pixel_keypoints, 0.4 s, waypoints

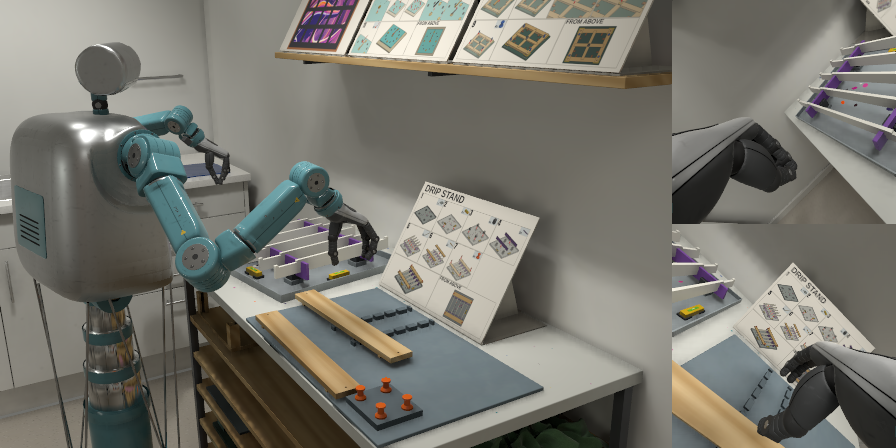R 33 73 1570, 3 96 29, 87 -16 46, 64, tips 15 7 124, 21 86 125, 4 86 125. L -366 -137 2176, 3 96 28, -91 14 -40, 0, tips 14 -42 123, 21 -50 125, 4 -49 124. Base. Camera 687, -2 -96 -28

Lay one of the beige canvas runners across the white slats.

R515515484499598483530586485 L380377500380434500386433500t502489496i499508497m500503499 B500500500
